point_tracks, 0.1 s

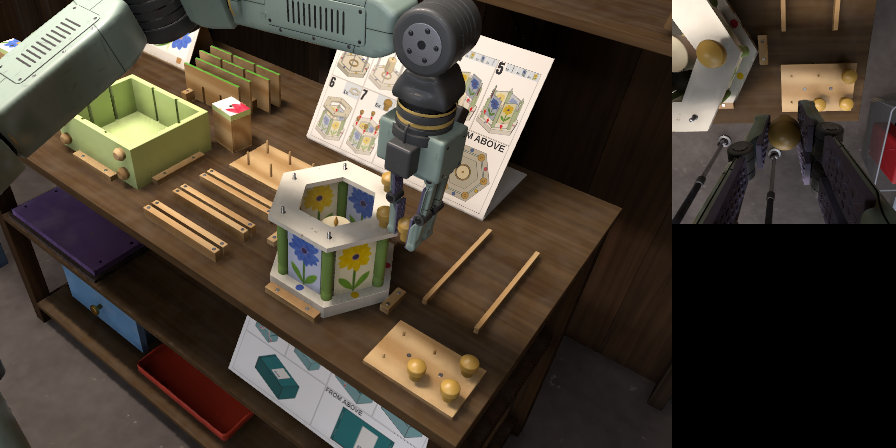R 90 1 760, -4 77 64, 77 43 -47, 23. Camera 701, 4 -77 -64
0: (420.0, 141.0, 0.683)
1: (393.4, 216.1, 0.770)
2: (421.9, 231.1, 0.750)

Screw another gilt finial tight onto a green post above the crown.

0: (393.5, 131.8, 0.696)
1: (375.5, 212.6, 0.774)
2: (391.4, 215.8, 0.770)
